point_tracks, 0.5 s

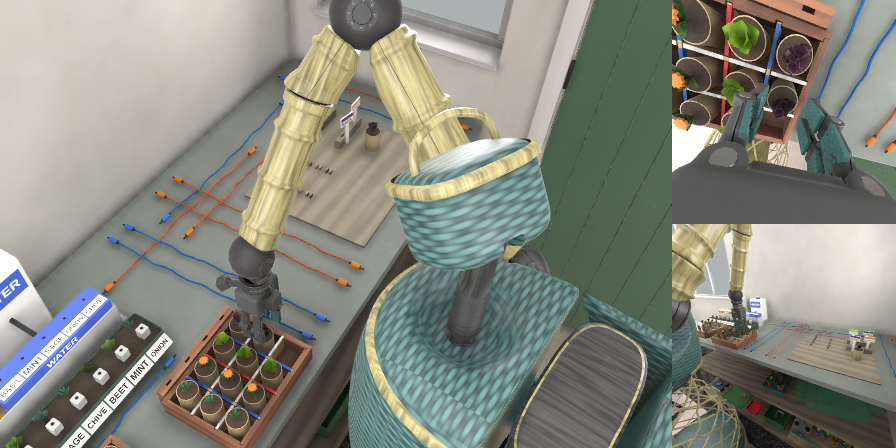R -159 213 1345, 0 67 75, 49 -65 58, 49. Base. Camera 2060, 1 -67 -75
0: (256.1, 289.4, 1.256)
1: (252.0, 334.4, 1.325)
2: (270.1, 310.5, 1.366)
base: (0.000, 0.000, 0.000)

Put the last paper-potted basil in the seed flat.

0: (275.1, 243.2, 1.290)
1: (268.8, 288.9, 1.360)
2: (289.1, 268.7, 1.398)
